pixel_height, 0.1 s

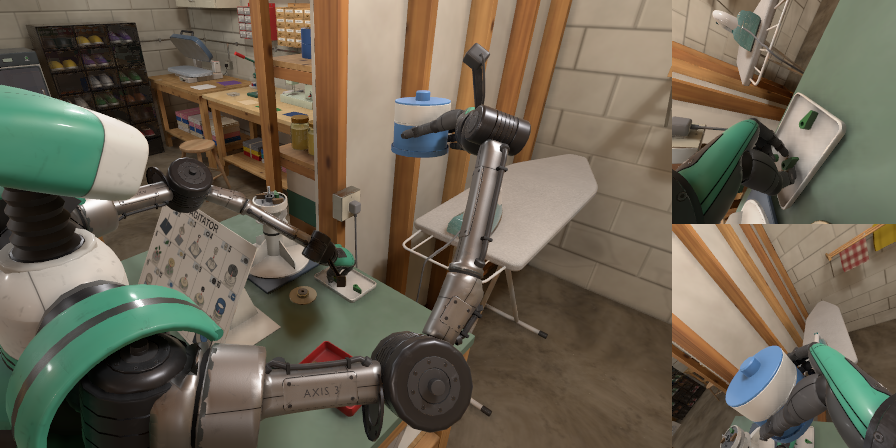R 173 215 726, -60 37 71, 76 1 64, 91, tips 15 -11 123, 20 96 126, 4 95 126, -13 93 122, -28 94 107. L 2 718 930, -23 91 34, -83 1 -56, 9, tips 15 -30 125, 15 -65 125, 6 -43 73, -10 -41 65, -21 -39 59. Base. Camera 738, 0 50 87, 100 0 0

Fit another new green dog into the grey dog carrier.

R428127523500500500485t501535504i500480501m501488499r500497500l500501500 L336274026t500500500i500500500m500500500r500501501l500500500
